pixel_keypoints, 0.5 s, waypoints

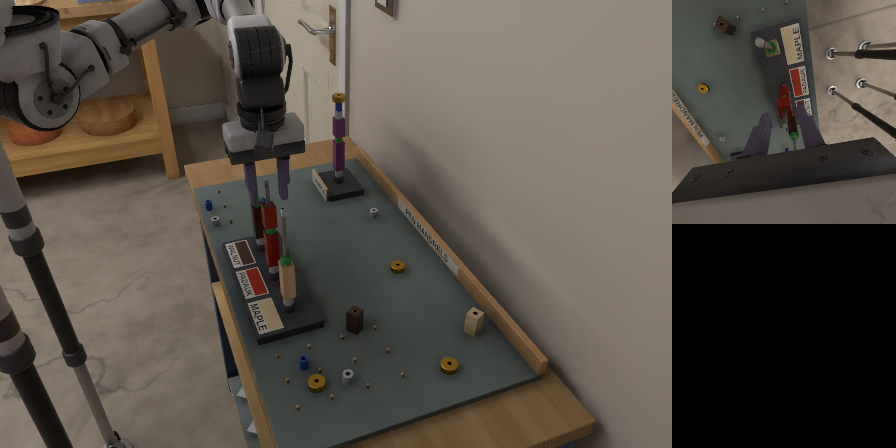R -105 -48 898, 0 81 58, -94 21 -29, 36. Base. Camera 685, 0 -81 -58

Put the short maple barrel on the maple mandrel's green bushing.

R460289432482403433444407443
